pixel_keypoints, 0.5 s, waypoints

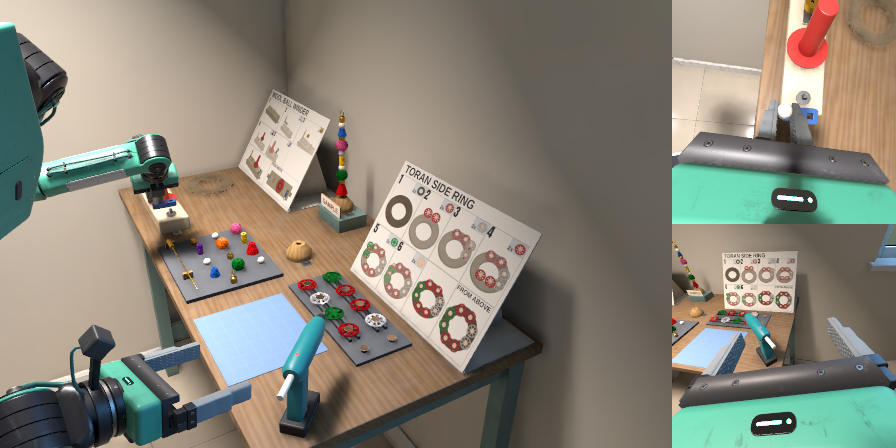R -150 181 688, 74 -13 66, 67 23 -71, 110. L -483 -72 1491, -26 45 85, 90 -21 38, 16. Base. Camera 742, 0 -89 -46

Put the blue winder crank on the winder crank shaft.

R281768500 L318423508322458506314459510 B500500500
